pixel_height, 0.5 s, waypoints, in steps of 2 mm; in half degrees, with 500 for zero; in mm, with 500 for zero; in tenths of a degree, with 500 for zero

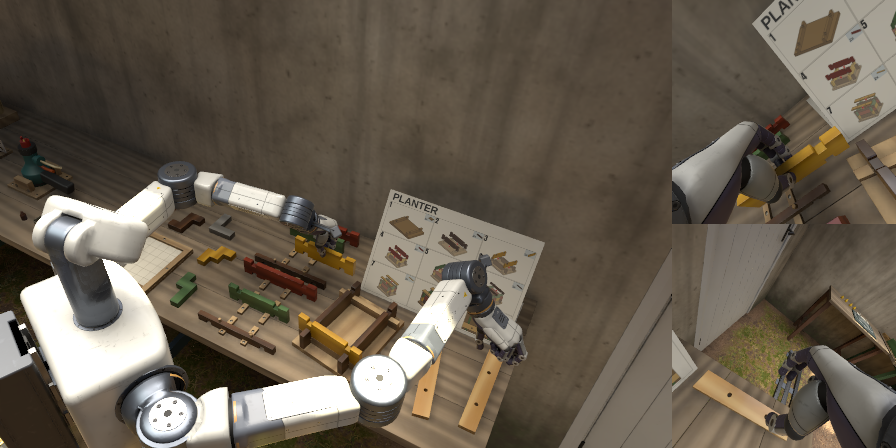R 383 999 757, 0 100 1, 88 0 -48, 54, tips 15 12 124, 24 81 125, 6 81 125, -10 40 66, -22 39 59. L -4 1027 1108, 0 100 0, -54 1 -84, 8, tips 15 -34 124, 23 -58 126, 5 -57 125, -10 -41 57, -22 -41 52. Base. Camera 1994, 2 64 77, 100 -2 0

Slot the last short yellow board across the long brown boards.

R495350498500500500501t500500500i500500500m500500500l501500499 L357270489500508500492t502476490i498514495m500512494r499499499l500500500 B500500500
